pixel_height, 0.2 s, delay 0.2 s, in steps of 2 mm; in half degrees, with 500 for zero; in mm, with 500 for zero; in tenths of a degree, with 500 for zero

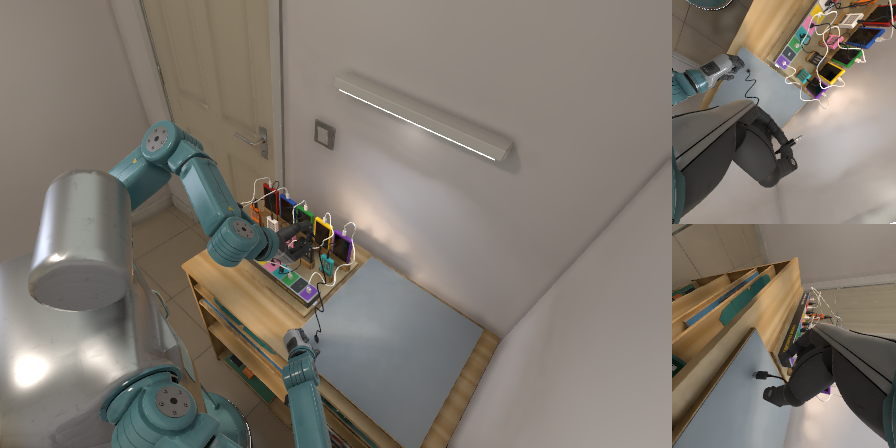R 10 953 455, 48 77 42, -66 0 75, 31, tips 15 15 125, 15 79 125, 6 43 74. L 4 581 542, 75 0 66, -5 -100 5, 0, tips 18 -37 106, 19 -54 108, 6 -45 63. Base. Camera 1843, 6 71 70, 100 -9 0

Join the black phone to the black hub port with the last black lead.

R309341435504503480488t500509500i500493500m500500500 L313231631t500491496i503511491m500500500 B500500500
